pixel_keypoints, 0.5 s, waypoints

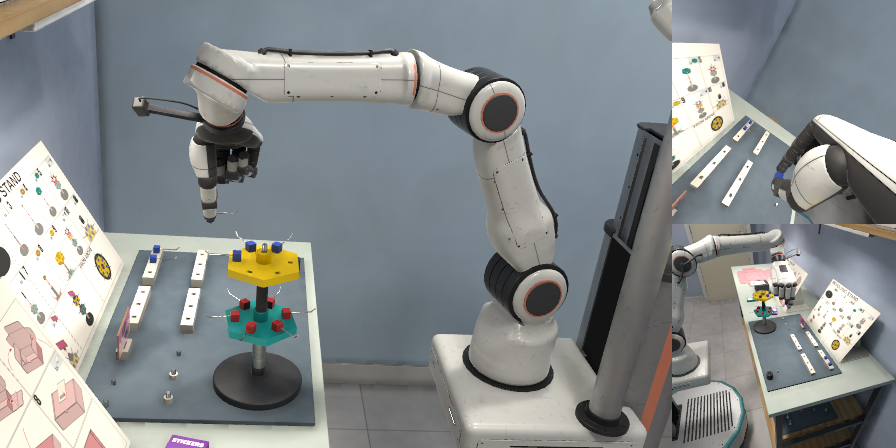R -212 -31 1217, -10 90 43, -7 -44 90, 1, tips 21 49 176, 23 79 178, 9 63 89, -14 60 80, -31 59 72. Base. Camera 721, 9 -91 -40

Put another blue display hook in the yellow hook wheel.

R428358400425471405425466403t500507498i501492498m500500500r500500500l501499501 B500500500
